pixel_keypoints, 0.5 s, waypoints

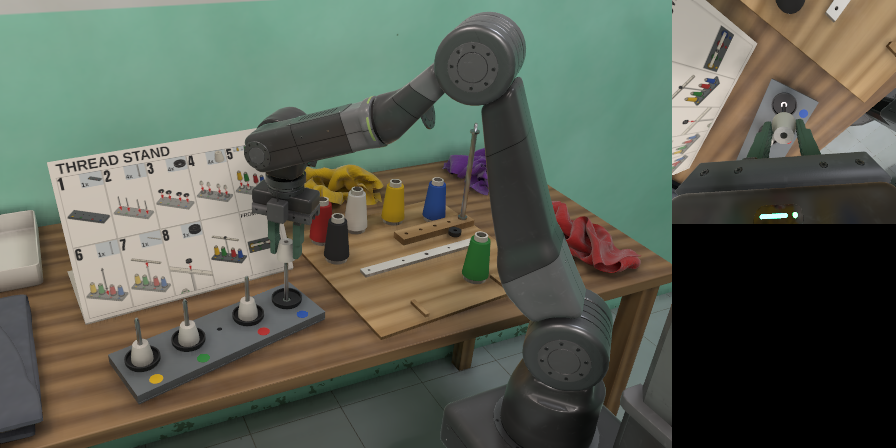R -91 44 1203, -3 87 50, 93 20 -29, 33. Base. Camera 777, 3 -87 -50

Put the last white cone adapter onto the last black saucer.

R449488523438567521461576522 B500500500
